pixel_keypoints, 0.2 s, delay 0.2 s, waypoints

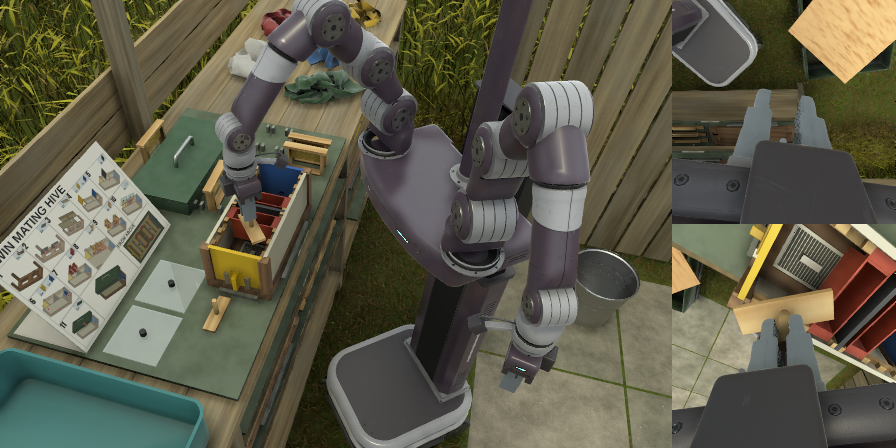R -199 -26 1239, 0 69 72, -44 -65 62, 11. L 310 270 968, -2 69 73, -44 65 -62, 24. Base. Camera 1151, 3 -68 -73

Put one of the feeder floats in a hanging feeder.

R414377564424435568418431557 L691672500670741500676711500 B500500500
